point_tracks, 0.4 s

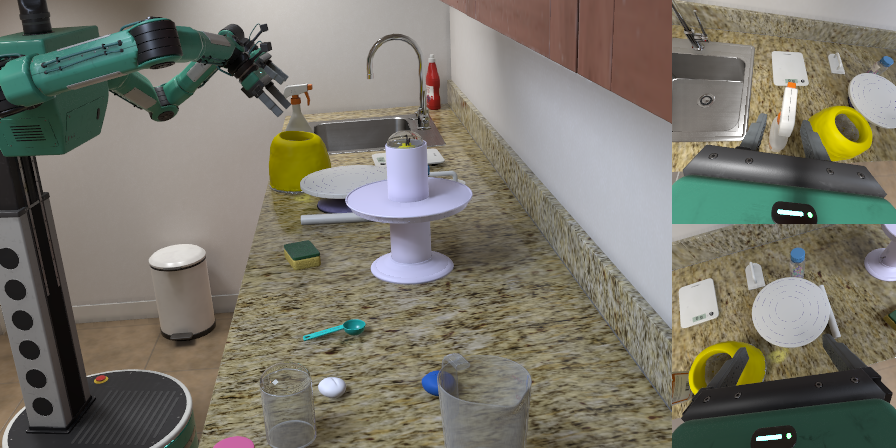R -148 -318 2129, 69 71 15, -12 31 -94, 110. L -174 -469 2510, 78 62 10, -15 34 -93, 50. Base. Camera 687, -8 -94 -34
0: (249.8, 74.3, 2.111)
1: (285.1, 102.5, 2.190)
2: (276.3, 110.8, 2.068)
10: (251.7, 53.8, 2.499)
11: (278.7, 79.4, 2.478)
12: (283.5, 75.7, 2.543)
base: (0.000, 0.000, 0.000)

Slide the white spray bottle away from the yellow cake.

0: (249.8, 74.3, 2.111)
1: (285.1, 102.6, 2.190)
2: (276.3, 110.8, 2.068)
10: (264.7, 63.6, 2.494)
11: (292.0, 89.3, 2.473)
12: (296.4, 85.3, 2.538)
